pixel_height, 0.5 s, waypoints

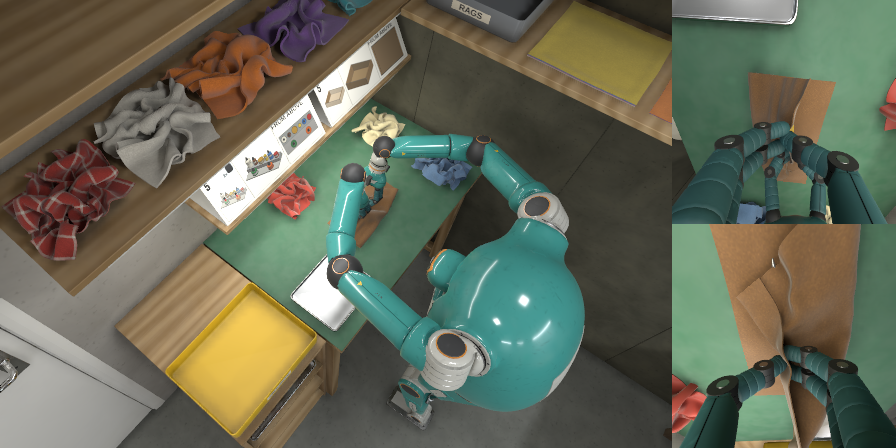R 124 1381 911, -19 95 -25, 79 0 -61, 0, tips 0 -5 142, 12 6 144, -12 7 144. L 86 1313 827, 9 99 11, -79 0 61, 0, tips 0 4 143, 12 -2 144, -12 -6 145. Base. Camera 1422, 1 86 51, 100 -1 0

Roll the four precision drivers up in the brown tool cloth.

R366199047501500499500t500514493i500489495m500488495 L356210107t500487493i500508496m500512494 B500500500
